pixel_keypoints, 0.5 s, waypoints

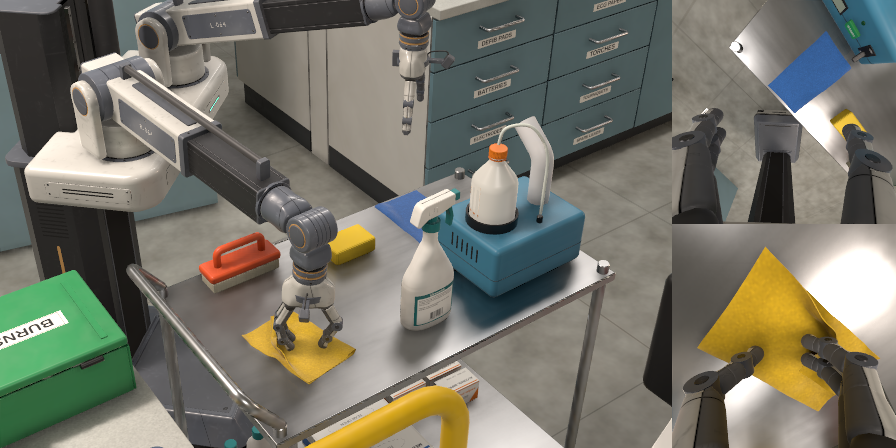R -55 210 1724, -6 82 57, -100 -7 -1, 41, tips 0 -31 145, 12 27 147, -12 27 147. L 158 -239 2001, 1 82 57, -18 56 -81, 126, tips 0 75 145, 12 -74 147, -12 -74 147. Camera 2020, -1 -82 -57

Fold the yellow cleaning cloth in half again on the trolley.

R457595500496674500415669501t500449496i500546499m500546500 L576251500
